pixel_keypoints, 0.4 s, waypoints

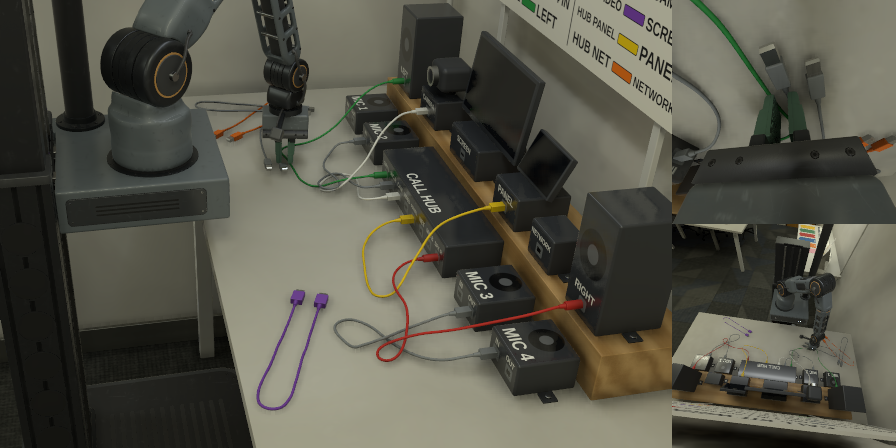R -110 -148 1934, -5 86 51, -100 -1 -7, 13. Base. Camera 889, 4 -86 -51

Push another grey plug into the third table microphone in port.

R448300483459380484436379483 B500500499
